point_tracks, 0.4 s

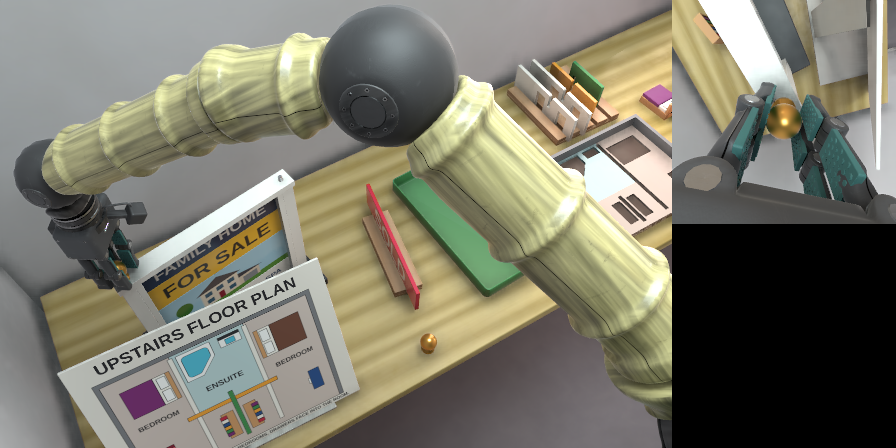R -341 71 983, 6 58 81, -9 81 -58, 28. Base. Camera 1144, -6 -58 -81
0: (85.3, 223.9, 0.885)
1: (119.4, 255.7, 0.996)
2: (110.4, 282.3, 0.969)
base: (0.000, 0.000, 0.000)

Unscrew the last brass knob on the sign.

0: (84.2, 223.9, 0.885)
1: (112.9, 263.8, 0.987)
2: (115.6, 273.8, 0.976)
